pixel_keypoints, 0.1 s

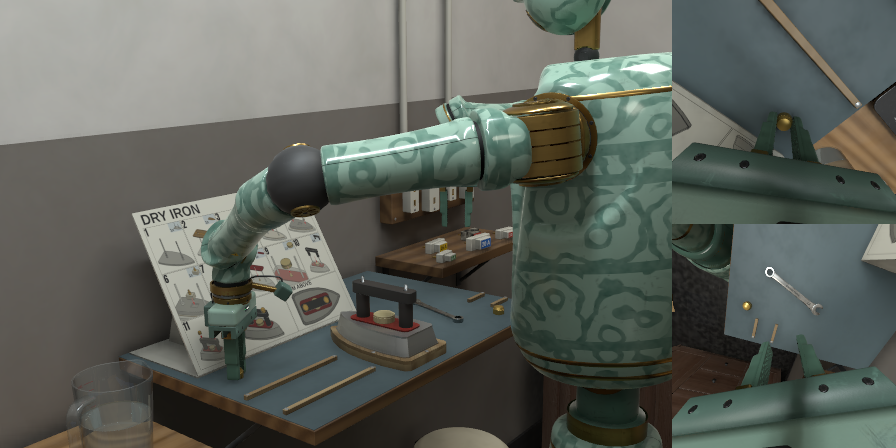R 247 -7 1671, 2 98 19, -98 -1 19, 35. L -166 241 1352, 3 98 21, -20 21 -96, 20. Base. Camera 525, -3 -98 -21

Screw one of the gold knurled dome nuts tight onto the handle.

L395603499397712501403700497 B500500500
